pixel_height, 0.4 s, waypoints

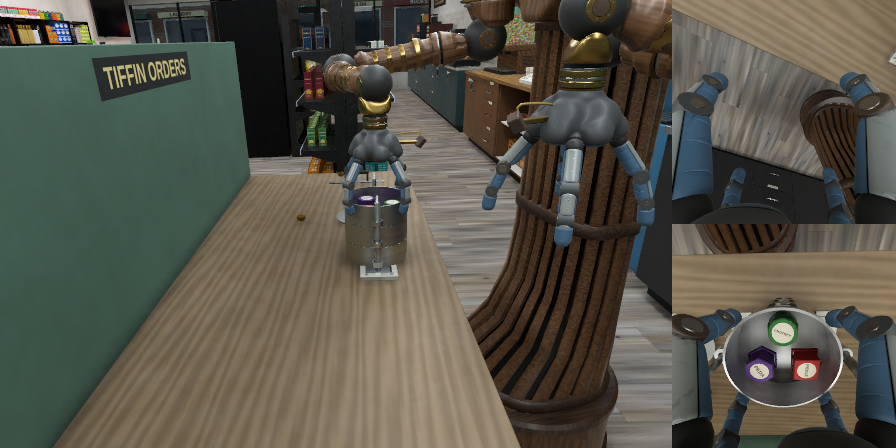R 84 378 1085, 0 100 1, -74 0 -67, 159, tips 0 -90 179, 88 0 179, 0 89 179, -92 0 179. L 344 260 665, 0 100 0, -91 0 41, 195, tips 0 110 179, 110 0 179, 0 -110 179, -110 0 179. Base. Camera 537, -2 38 93, 100 5 0

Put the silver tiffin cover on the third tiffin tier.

R375198159500500500521t500489500i512500500m500511500r492500500 L562206278 B500500500
